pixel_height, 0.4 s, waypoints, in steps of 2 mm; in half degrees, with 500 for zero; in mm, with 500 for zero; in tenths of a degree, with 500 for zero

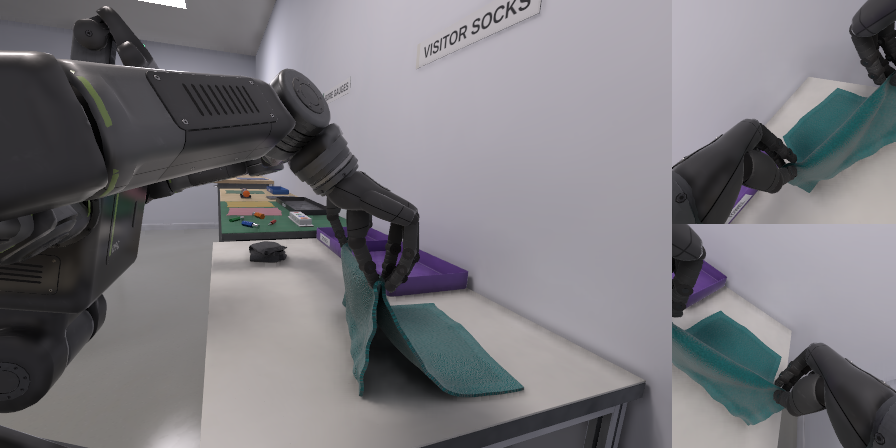R 64 137 398, 10 99 2, 98 -10 19, 1, tips 14 36 125, 20 53 126, 4 51 126, -13 47 122, -27 49 109. L 34 137 592, 9 100 0, -100 9 -2, 1, tips 18 -34 125, 26 -50 126, 4 -50 126, -12 -47 121, -27 -49 110. Base. Camera 1109, 1 18 98, 100 -4 0

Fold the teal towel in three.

R382275486500500500499t504523491i500486495m501494497r500501500l500501500 L351239486500500500499t500476491i494513495m500506497r500500500l500499500 B499500500
